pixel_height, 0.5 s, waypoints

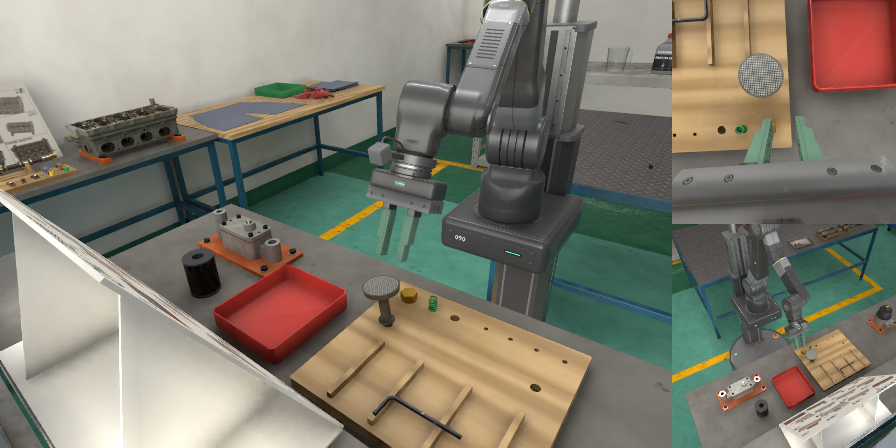R 63 361 588, -27 92 -30, -77 -2 63, 26. Base. Camera 465, -3 46 89, 100 7 0

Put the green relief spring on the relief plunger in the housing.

R434274081499486498500 B500500500
